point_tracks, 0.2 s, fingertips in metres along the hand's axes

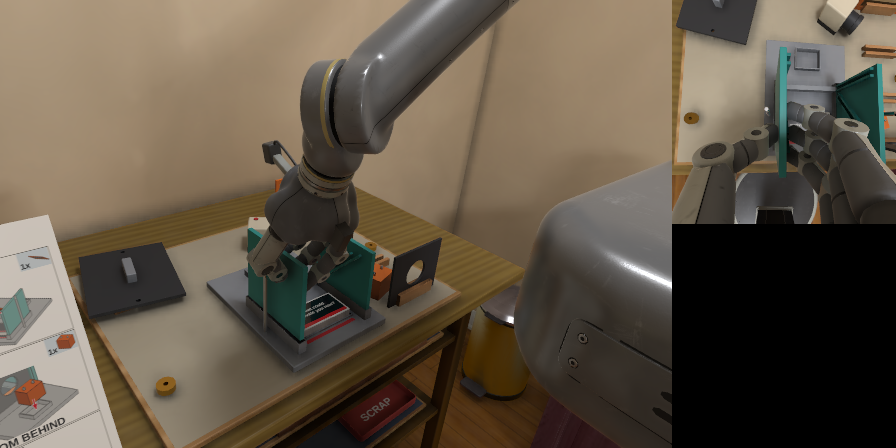R -64 58 655, -28 62 74, 78 -31 55, 7, tips 0 -17 174, 30 8 177, 0 13 177, -30 8 177. Base. Camera 504, 7 -89 -45
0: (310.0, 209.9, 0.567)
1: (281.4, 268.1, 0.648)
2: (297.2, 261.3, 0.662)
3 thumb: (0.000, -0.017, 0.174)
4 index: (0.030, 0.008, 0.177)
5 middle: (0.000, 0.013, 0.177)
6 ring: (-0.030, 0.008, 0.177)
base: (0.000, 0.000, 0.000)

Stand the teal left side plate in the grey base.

0: (308.6, 213.8, 0.567)
1: (282.7, 269.9, 0.651)
2: (294.6, 264.7, 0.662)
3 thumb: (0.000, 0.007, 0.162)
4 index: (0.030, -0.005, 0.171)
5 middle: (0.000, -0.003, 0.170)
6 ring: (-0.030, -0.004, 0.171)
